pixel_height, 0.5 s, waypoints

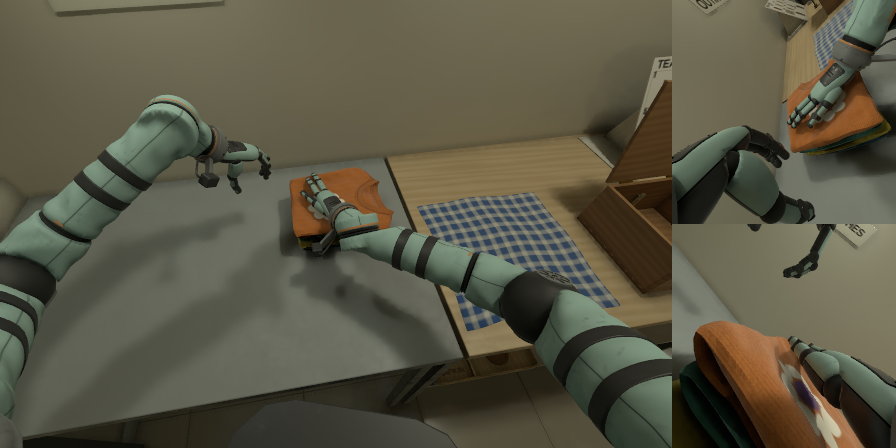R -40 545 474, -18 89 42, -35 -46 82, 24, tips 46 87 63, 22 120 82, 4 128 86. L -182 429 458, -8 99 8, -72 0 -69, 52, tips 12 -7 105, 18 -72 105, 3 -72 105. Base. Head 8 46. Camera 596, -1 78 62, 100 1 0

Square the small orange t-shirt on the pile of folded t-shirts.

R321214038t500500500i500501499m500501499 Lt500500500i500501500m500500500 B500500500 E500500
